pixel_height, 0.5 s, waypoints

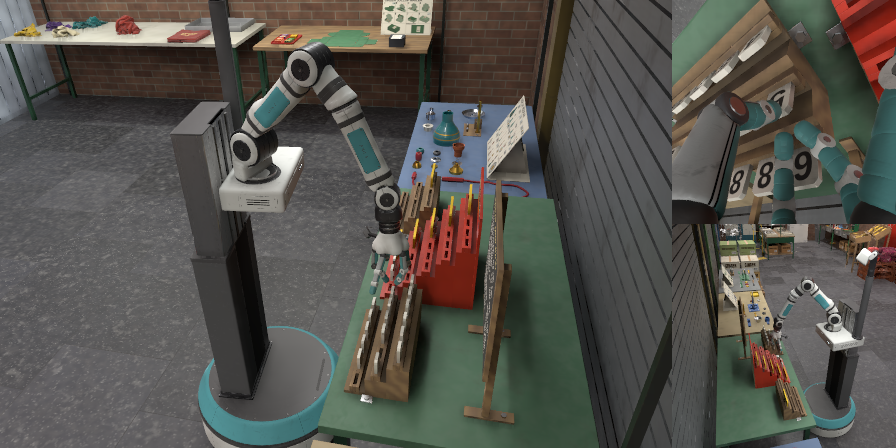R 120 997 1265, 5 97 -22, 97 -10 -23, 19, tips 0 -17 146, 113 -36 130, 10 14 147, -10 14 147, -113 -36 129. Base. Camera 1144, -2 54 84, 100 5 0

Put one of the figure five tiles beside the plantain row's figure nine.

R392288120498500500501i500500500m500500500r500500500l501500500 B500500500
